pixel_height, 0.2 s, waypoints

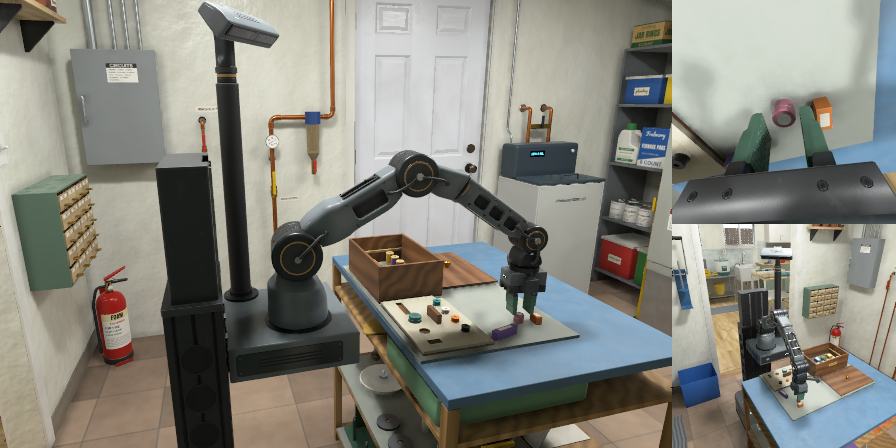R 463 511 1060, 0 100 0, 99 0 10, 33. Base. Camera 561, 0 26 96, 100 1 0

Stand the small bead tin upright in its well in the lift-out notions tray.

R519307048500500500500 B500500500
